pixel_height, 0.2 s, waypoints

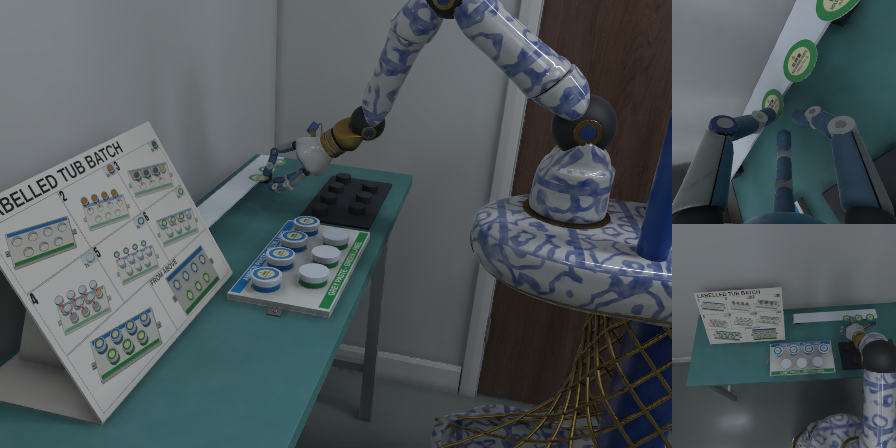R -109 514 1412, -78 60 18, 59 80 -14, 22, tips 0 -19 147, 16 10 146, -16 10 147. Base. Camera 578, 2 40 92, 100 -6 0

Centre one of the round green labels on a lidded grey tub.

R267178062500501501487t500508500i496497500m506496500 B500500500
